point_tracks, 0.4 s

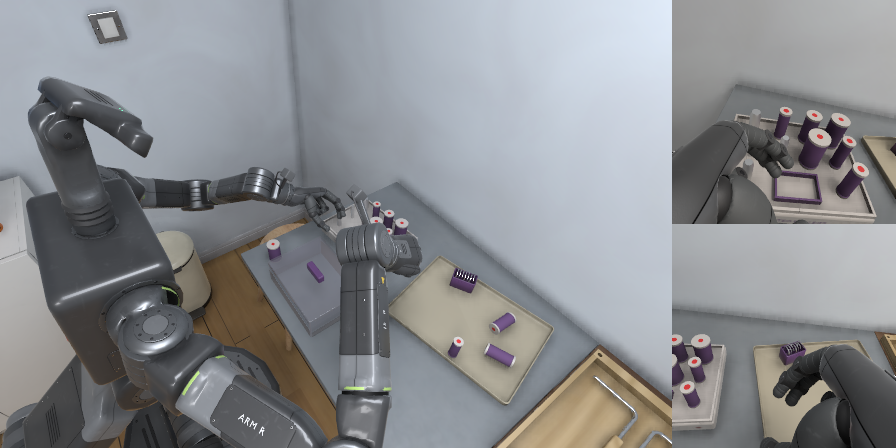R 111 72 774, -15 35 93, 96 -16 22, 37, tips 15 21 124, 24 73 125, 6 74 125, -10 40 66, -21 39 60. L -8 -10 997, 60 78 16, -58 57 -58, 49, tips 15 -15 124, 24 -79 126, 7 -78 125, -10 -40 66, -21 -39 59. Base. Camera 823, 0 -70 -71
0: (406.3, 240.0, 0.662)
1: (374.6, 259.7, 0.767)
2: (399.9, 254.8, 0.780)
3: (0.015, 0.021, 0.124)
4: (0.024, 0.073, 0.125)
5: (0.006, 0.074, 0.125)
6: (-0.010, 0.040, 0.066)
7: (-0.021, 0.039, 0.060)
10: (305.0, 184.1, 0.977)
11: (324.6, 226.5, 0.977)
12: (339.3, 212.3, 1.017)
13: (0.015, -0.015, 0.124)
14: (0.024, -0.079, 0.126)
15: (0.007, -0.078, 0.125)
16: (-0.010, -0.040, 0.066)
17: (-0.021, -0.039, 0.059)
base: (0.000, 0.000, 0.000)

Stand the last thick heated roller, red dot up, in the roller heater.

0: (406.4, 240.0, 0.662)
1: (374.8, 259.7, 0.767)
2: (400.0, 254.8, 0.780)
4: (0.024, 0.072, 0.125)
5: (0.006, 0.073, 0.125)
10: (273.2, 188.6, 1.000)
11: (278.0, 233.4, 0.981)
12: (301.1, 224.7, 1.005)
